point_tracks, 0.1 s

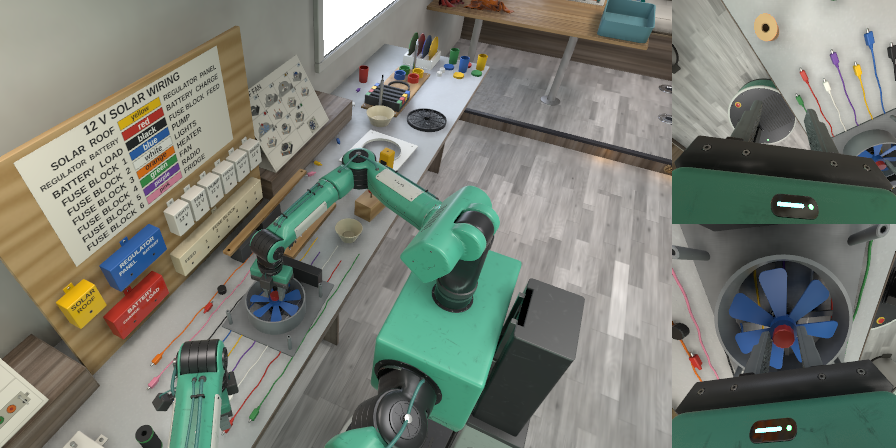R -179 206 1324, -1 71 70, 95 23 -23, 34. L -242 394 954, -1 72 70, -37 -65 66, 56. Base. Camera 1160, 1 -71 -70
0: (270.1, 266.8, 1.240)
1: (265.7, 290.6, 1.330)
2: (282.4, 295.5, 1.318)
10: (210.5, 382.4, 0.870)
11: (217.4, 392.8, 0.979)
12: (224.5, 426.1, 0.928)
base: (0.000, 0.000, 0.000)

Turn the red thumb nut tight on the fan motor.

0: (269.9, 267.1, 1.240)
1: (264.7, 294.5, 1.321)
2: (283.0, 292.1, 1.327)
10: (210.5, 382.3, 0.870)
11: (217.4, 392.8, 0.979)
12: (224.5, 426.1, 0.928)
